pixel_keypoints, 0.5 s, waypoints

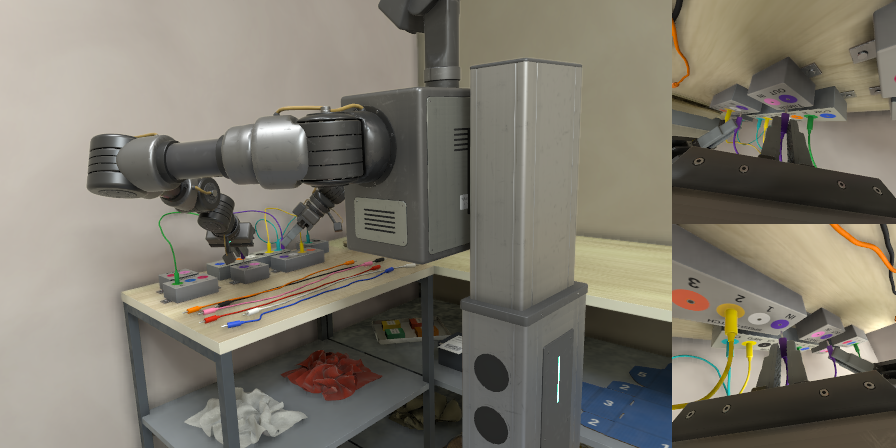R -144 49 1432, -67 73 9, 6 17 -98, 10. L -252 73 1332, 11 48 87, -99 2 12, 10. Base. Camera 380, -5 -98 -18

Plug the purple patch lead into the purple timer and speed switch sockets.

R477485502450531499450533505 L393516502402548502410547502 B500500500
